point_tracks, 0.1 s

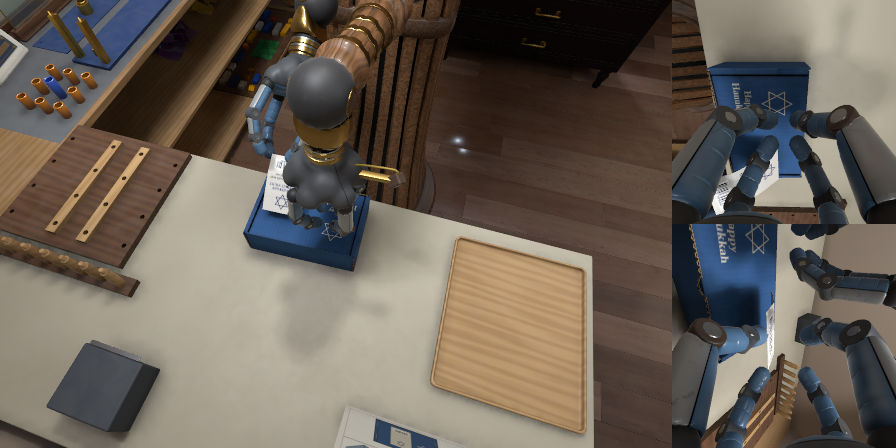R -108 -140 727, -25 96 9, -74 -13 -66, 58, tips 0 -39 179, 38 0 179, 0 39 179, -39 0 179. L -15 -17 693, 1 49 87, 51 75 -42, 25, tips 0 23 179, 23 0 179, 0 -22 179, -23 0 179. Base. Camera 1555, -2 -48 -88
0: (294.5, 89.0, 0.717)
1: (295.8, 155.7, 0.753)
2: (262.0, 145.2, 0.702)
3: (0.000, -0.039, 0.179)
4: (0.038, 0.000, 0.179)
5: (0.000, 0.039, 0.179)
6: (-0.039, 0.000, 0.179)
10: (324.9, 174.7, 0.588)
11: (333.2, 222.8, 0.684)
12: (320.9, 204.6, 0.703)
13: (0.000, 0.023, 0.179)
14: (0.023, 0.000, 0.179)
15: (0.000, -0.022, 0.179)
16: (-0.023, 0.000, 0.179)
base: (0.000, 0.000, 0.000)

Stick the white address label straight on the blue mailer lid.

0: (301.2, 100.3, 0.712)
1: (302.1, 167.1, 0.745)
2: (268.7, 156.8, 0.694)
3: (0.000, -0.039, 0.178)
4: (0.039, 0.000, 0.179)
10: (328.7, 175.8, 0.587)
11: (336.8, 223.6, 0.682)
12: (324.4, 205.4, 0.701)
14: (0.024, 0.000, 0.179)
